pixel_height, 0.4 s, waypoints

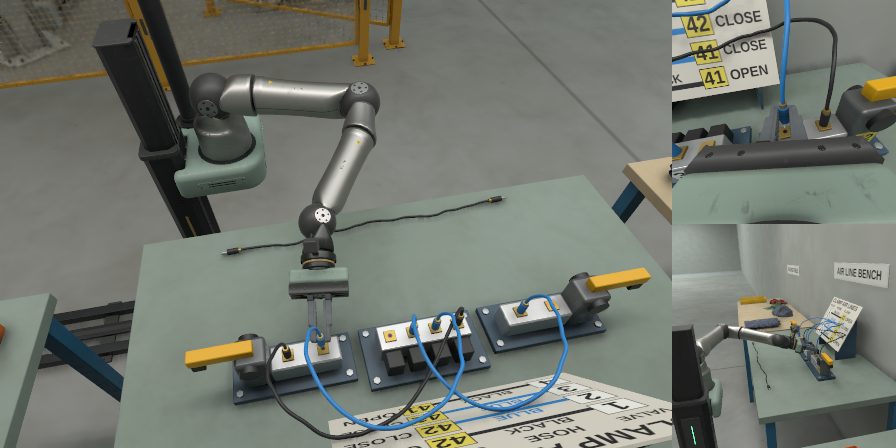R -51 706 331, 3 30 -95, -100 0 -3, 14. Base. Camera 821, -3 76 64, 100 3 0

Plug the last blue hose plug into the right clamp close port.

R321338098500500500487 B500500500
